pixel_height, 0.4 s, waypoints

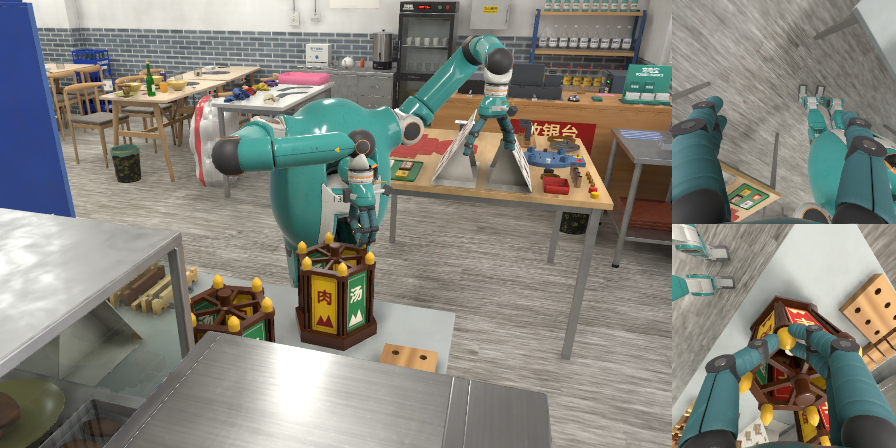R 64 545 1185, 3 100 -8, 44 -9 -89, 8, tips 0 -13 144, 12 12 146, -12 13 146. L 434 387 1464, 0 100 0, -92 0 -40, 126, tips 0 75 145, 12 -74 147, -12 -74 147. Base. Camera 756, 0 39 92, 100 0 0

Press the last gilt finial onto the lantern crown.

R360237214501500501492t500530482i500474487m500476488 L488146370500500500500 B500500500
